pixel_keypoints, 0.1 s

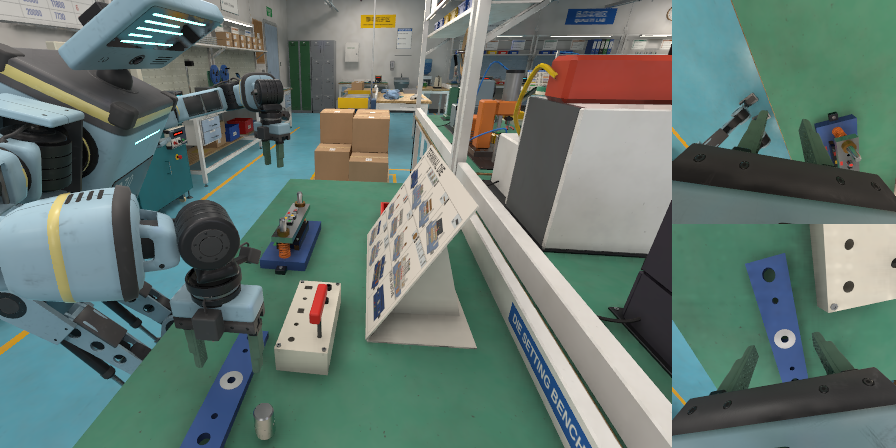R -159 201 518, 0 91 42, 99 4 -10, 76. L -196 -196 1103, 0 91 41, 80 25 -55, 45. Base. Camera 449, 0 -91 -42

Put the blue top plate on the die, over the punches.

R381609497362704497425711496 L435348500
